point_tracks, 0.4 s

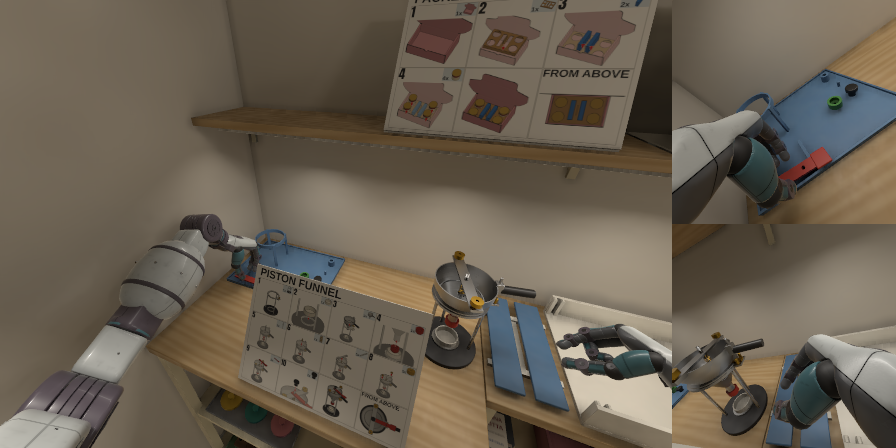R 492 271 553, -68 37 63, 46 -46 76, 10, tips 21 37 153, 23 80 154, 8 54 93. L -312 165 934, -1 89 46, -45 41 -80, 32, tips 22 -32 153, 30 -85 155, 6 -84 154. Base. Camera 695, 0 -85 -52
0: (652.0, 348.5, 0.477)
1: (571.3, 358.6, 0.542)
2: (568.1, 346.7, 0.565)
3: (0.021, 0.037, 0.153)
4: (0.023, 0.080, 0.154)
5: (0.008, 0.054, 0.093)
10: (241.7, 240.8, 0.878)
11: (241.5, 273.9, 0.913)
12: (252.0, 265.8, 0.954)
13: (0.022, -0.032, 0.153)
14: (0.030, -0.085, 0.155)
15: (0.006, -0.084, 0.154)
base: (0.000, 0.000, 0.000)

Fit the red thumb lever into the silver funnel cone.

0: (652.5, 348.8, 0.477)
1: (571.6, 358.9, 0.541)
2: (568.4, 346.9, 0.564)
3: (0.021, 0.036, 0.153)
10: (241.4, 240.7, 0.881)
11: (240.7, 273.7, 0.916)
12: (251.0, 265.7, 0.958)
14: (0.030, -0.084, 0.154)
